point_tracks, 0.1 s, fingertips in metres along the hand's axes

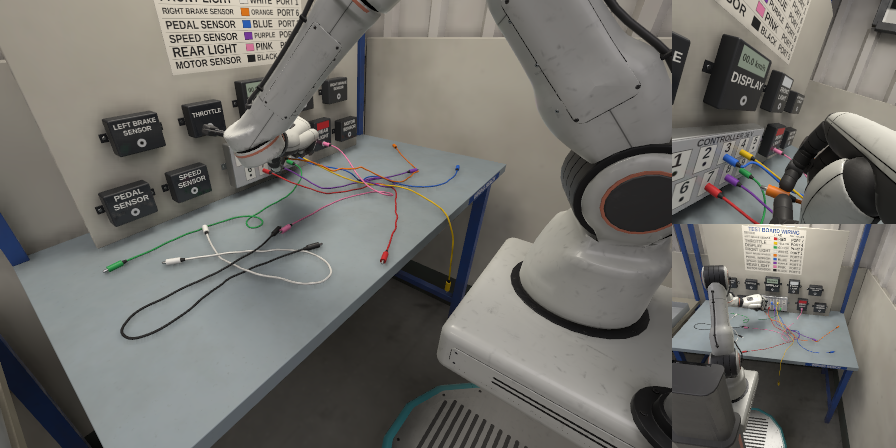R -134 -169 860, -9 39 92, 37 -84 39, 0, tips 25 53 154, 26 79 156, 9 64 89, -14 61 79, -31 60 72. Base. Camera 422, -2 -86 -52
0: (281.0, 129.0, 0.750)
1: (282.2, 161.7, 0.856)
2: (285.4, 155.9, 0.864)
3 thumb: (0.025, 0.053, 0.154)
4 index: (0.026, 0.079, 0.156)
5 middle: (0.009, 0.064, 0.089)
6 ring: (-0.014, 0.061, 0.079)
7 little: (-0.031, 0.060, 0.072)
base: (0.000, 0.000, 0.000)

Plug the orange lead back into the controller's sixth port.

0: (265.8, 142.4, 0.764)
1: (270.4, 170.5, 0.874)
2: (274.3, 164.6, 0.880)
3 thumb: (0.028, 0.071, 0.144)
4 index: (0.030, 0.062, 0.145)
7 little: (-0.030, 0.059, 0.072)
